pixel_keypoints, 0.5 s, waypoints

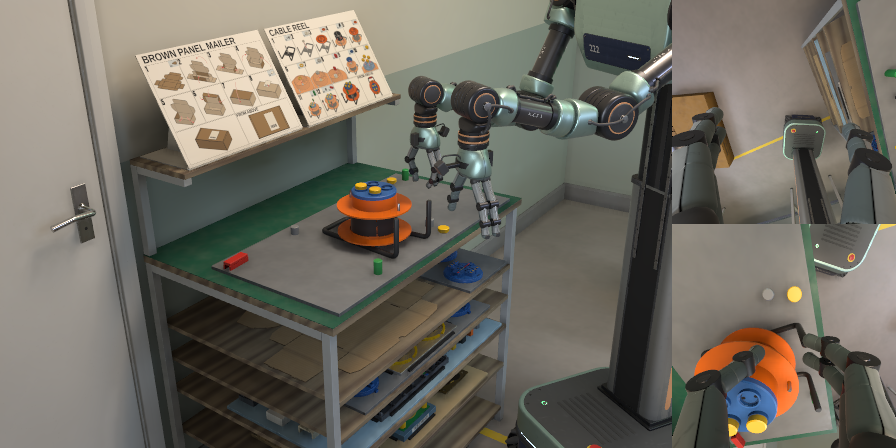R 233 -120 1962, 3 92 39, 64 29 -71, 42, tips 0 -30 146, 12 29 147, -12 29 147. L 269 -15 1477, 4 92 40, -37 -36 86, 126, tips 0 75 145, 12 -74 147, -12 -74 147. Base. Camera 853, -4 -92 -40

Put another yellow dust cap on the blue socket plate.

R606416528593477519619478536t500499500i500501500m500501500 L635403500614469500652507500 B500500500
